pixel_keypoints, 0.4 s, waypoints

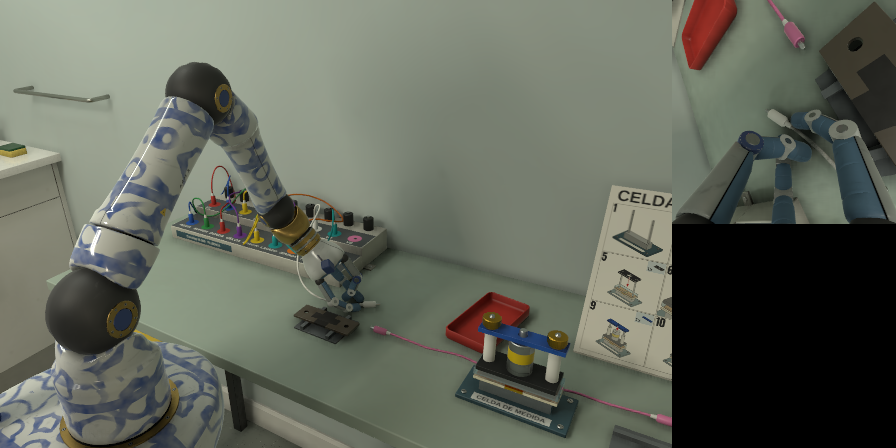R 48 154 1127, 67 73 17, -71 54 46, 23, tips 0 22 120, 16 8 146, -16 8 146. Base. Camera 626, -5 -91 -41

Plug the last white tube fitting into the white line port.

R483549500531603499514619502t500500500i502507503m499506503 B500500500
